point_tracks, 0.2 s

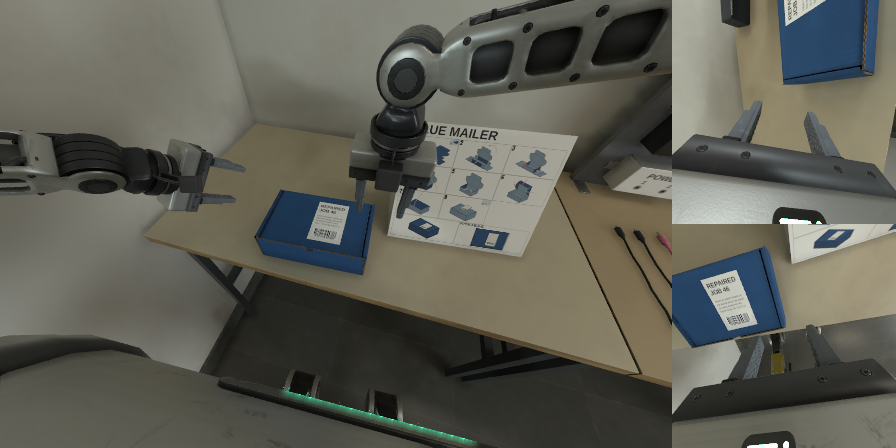R 78 -30 393, 0 62 79, 97 18 -14, 60. L -218 -85 474, 46 -4 89, -41 87 26, 60. Base. Head 12 52. Camera 1292, 0 -62 -78
0: (393.2, 144.7, 0.299)
1: (356.6, 201.9, 0.399)
2: (402.3, 209.7, 0.388)
10: (168.5, 174.2, 0.367)
11: (226.6, 199.8, 0.484)
12: (237.7, 165.0, 0.464)
base: (0.000, 0.000, 0.000)
head: (0.205, 0.901)

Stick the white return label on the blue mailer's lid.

done
